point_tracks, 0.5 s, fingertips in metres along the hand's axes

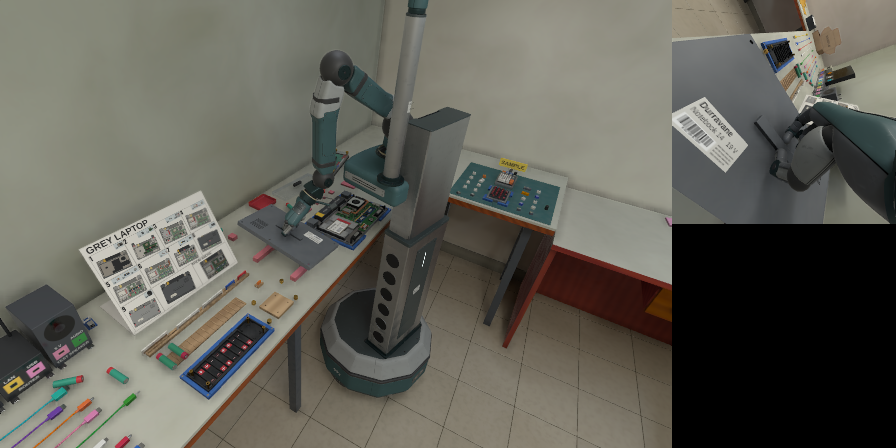R -171 30 1354, -38 61 70, -54 47 -70, 3, tips 18 35 106, 19 60 107, 6 45 62. Base. Camera 1737, 5 -81 -58
0: (297.8, 210.4, 1.271)
1: (289.5, 229.8, 1.363)
2: (285.4, 232.9, 1.346)
3 thumb: (0.018, 0.035, 0.106)
4 index: (0.019, 0.060, 0.107)
5 middle: (0.006, 0.045, 0.062)
base: (0.000, 0.000, 0.000)

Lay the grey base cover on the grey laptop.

0: (297.9, 210.2, 1.271)
1: (289.2, 229.8, 1.362)
2: (285.8, 232.5, 1.348)
3 thumb: (0.020, 0.052, 0.096)
4 index: (0.021, 0.044, 0.097)
base: (-0.046, 0.003, -0.149)
